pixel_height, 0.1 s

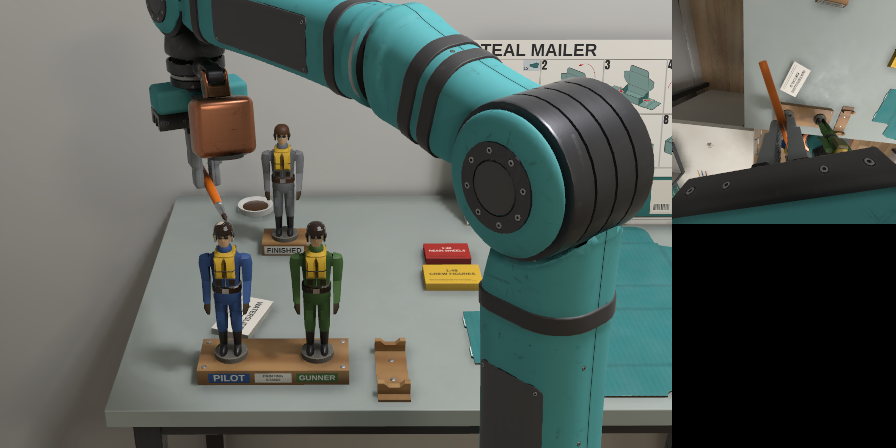R -163 487 1059, 3 100 -6, 93 0 37, 10. Base. Camera 718, 0 46 89, 100 0 0

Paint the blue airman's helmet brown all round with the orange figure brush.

R200170236501494501490 B500500500
